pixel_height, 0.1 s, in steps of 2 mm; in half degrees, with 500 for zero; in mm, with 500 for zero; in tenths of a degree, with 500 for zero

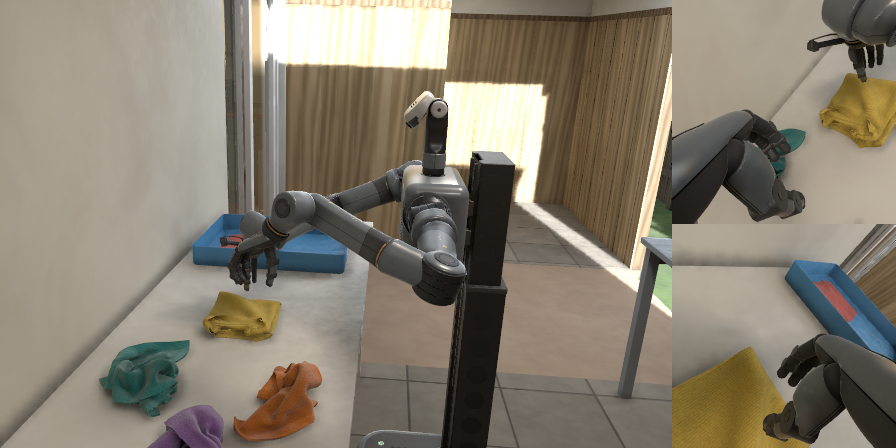R -255 714 1641, 2 99 -13, -27 13 95, 47, tips 17 15 124, 26 78 125, 6 78 125, -15 79 121. L -173 551 1299, 0 100 0, 91 0 -42, 50, tips 17 -14 124, 27 -80 125, 6 -80 125, -16 -80 121. Base. Camera 1605, 1 30 95, 100 -3 0

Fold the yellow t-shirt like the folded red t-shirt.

R246282444499516499499t500500500i500501500m500501500r500501500 L256275529500494500501t500500500i500500500m500500500r500500500 B500500500
